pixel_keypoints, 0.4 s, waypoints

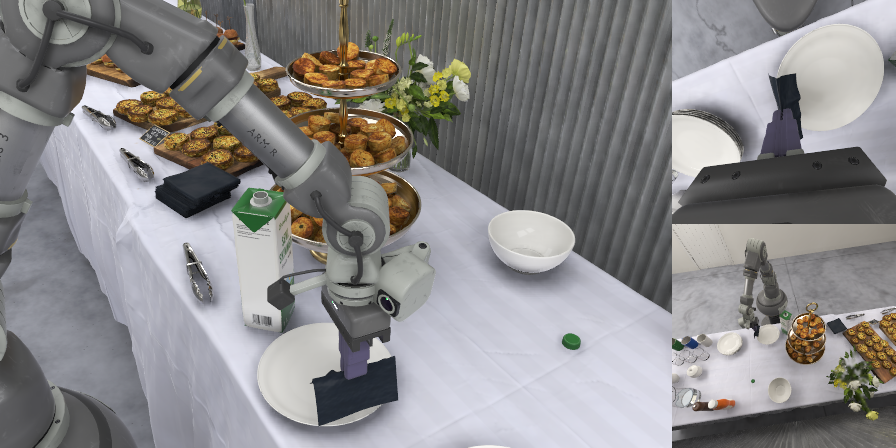R 23 178 799, 0 83 55, -39 -51 77, 2. Camera 703, 0 -83 -55

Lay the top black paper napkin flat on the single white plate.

R495593602497699597493687591
